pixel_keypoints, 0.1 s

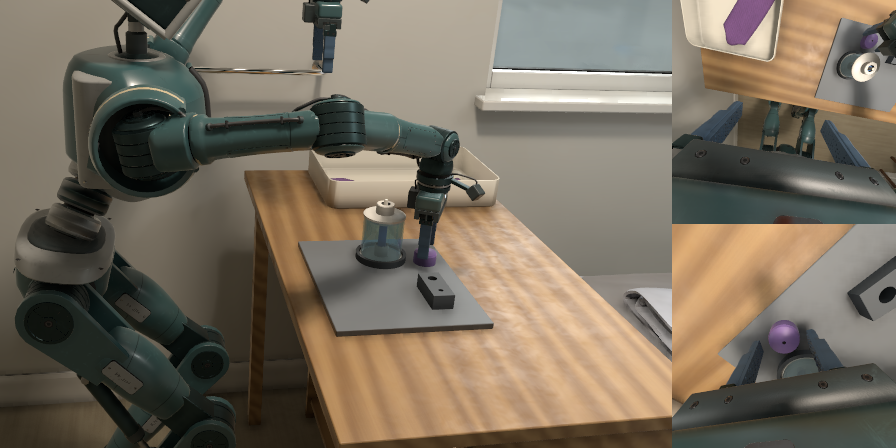R 177 42 1600, -7 92 39, -27 36 -89, 62. L -28 -337 1676, -7 92 39, 19 39 -90, 110. Base. Camera 691, 7 -92 -39

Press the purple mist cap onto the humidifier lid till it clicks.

R595455503 L489166500 B500500500
